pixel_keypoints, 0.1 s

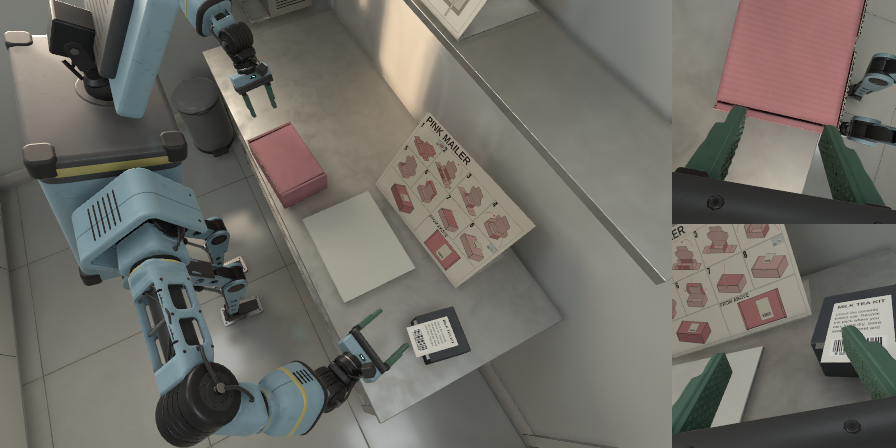R 131 257 902, 74 -47 47, 61 78 -17, 90. L -226 -359 1159, 23 72 66, -85 47 -22, 60. Base. Camera 1071, 0 -43 -90

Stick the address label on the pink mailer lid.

R520723494549650484572713485 L412270500 B500500500
